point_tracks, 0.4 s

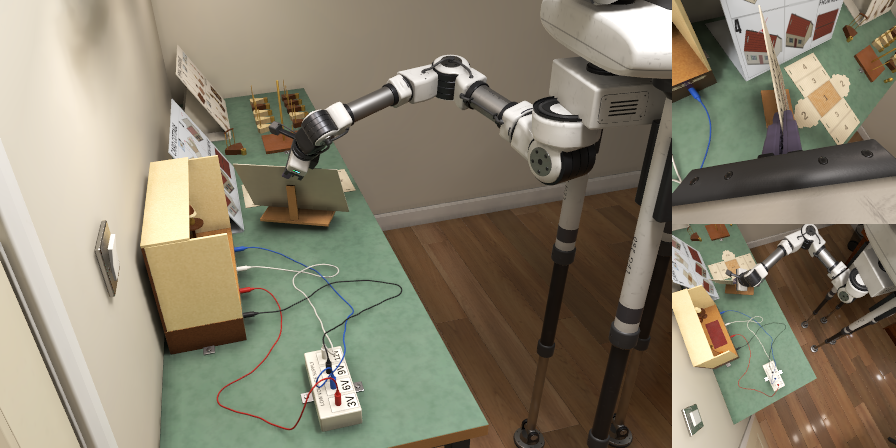R -124 -132 1547, -39 38 84, 19 -86 48, 2. Base. Camera 1680, -7 -85 -52
0: (302.7, 148.9, 1.447)
1: (285.7, 175.0, 1.542)
2: (287.6, 168.1, 1.552)
base: (0.000, 0.000, 0.000)

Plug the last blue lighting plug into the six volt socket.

0: (295.0, 153.3, 1.364)
1: (283.5, 177.8, 1.469)
2: (286.9, 171.1, 1.477)
